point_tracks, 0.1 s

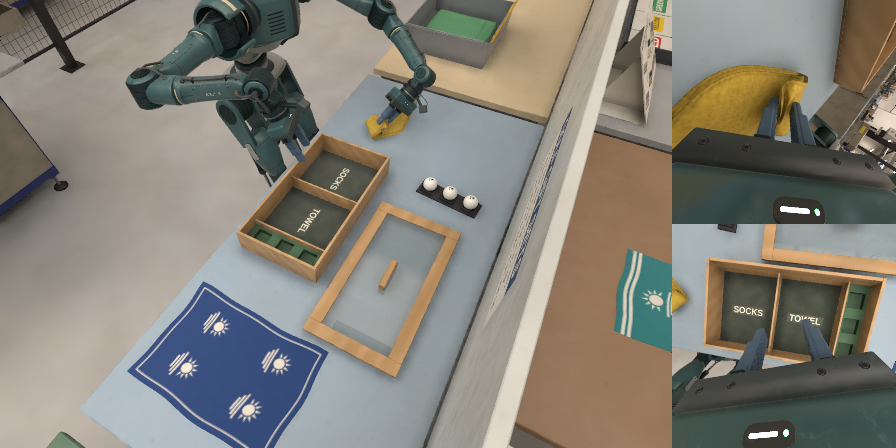R -88 -197 1107, 43 59 68, -14 79 -60, 50. L 166 -365 1499, -65 65 40, -67 -22 -71, 18. Base. Camera 1009, -2 -61 -80
0: (278.1, 113.5, 1.025)
1: (304.1, 139.6, 1.128)
2: (299.1, 157.6, 1.086)
10: (405.3, 95.5, 1.450)
11: (378.3, 119.2, 1.485)
12: (384.5, 123.4, 1.512)
base: (0.000, 0.000, 0.000)

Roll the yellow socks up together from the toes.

0: (278.1, 113.4, 1.025)
1: (304.1, 139.5, 1.128)
2: (299.1, 157.5, 1.086)
10: (405.3, 95.5, 1.450)
11: (377.9, 119.0, 1.484)
12: (384.8, 123.6, 1.513)
